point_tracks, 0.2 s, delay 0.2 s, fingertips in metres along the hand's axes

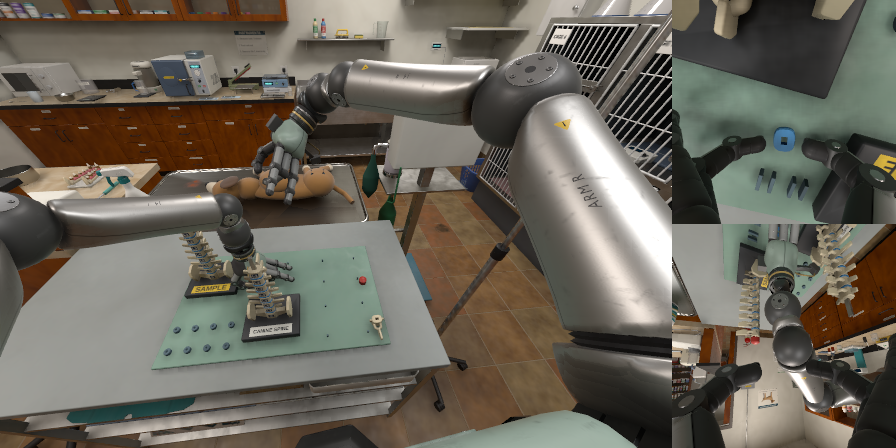R -175 -105 516, -64 76 13, 54 56 -63, 42, tips 0 -31 129, 23 102 129, 0 29 131, -23 101 131. L -244 192 714, 4 74 67, -95 22 -19, 34, tips 0 26 129, 23 -102 129, 0 -25 130, -23 -103 129. Base. Camera 635, 0 -74 -67
0: (290.8, 135.3, 0.501)
1: (254.8, 171.9, 0.536)
2: (263.6, 183.5, 0.497)
3 thumb: (0.000, -0.031, 0.129)
4 index: (0.023, 0.102, 0.129)
5 middle: (0.000, 0.029, 0.131)
6 ring: (-0.023, 0.101, 0.131)
10: (247.0, 259.3, 0.634)
11: (249.7, 285.5, 0.709)
12: (266.9, 280.8, 0.720)
13 thumb: (0.000, 0.026, 0.129)
14 index: (0.023, -0.102, 0.129)
15 middle: (0.000, -0.025, 0.130)
16 ring: (-0.023, -0.103, 0.129)
base: (0.000, 0.000, 0.000)

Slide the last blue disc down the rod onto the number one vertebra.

0: (290.8, 135.3, 0.500)
1: (254.8, 172.0, 0.535)
2: (263.5, 183.5, 0.496)
3 thumb: (0.000, -0.032, 0.129)
5 middle: (0.000, 0.029, 0.130)
6 ring: (-0.023, 0.103, 0.129)
10: (247.4, 260.8, 0.638)
11: (251.9, 286.1, 0.715)
12: (265.5, 282.4, 0.723)
13 thumb: (0.000, 0.021, 0.129)
14 index: (0.023, -0.103, 0.130)
15 middle: (0.000, -0.018, 0.130)
16 ring: (-0.023, -0.102, 0.129)
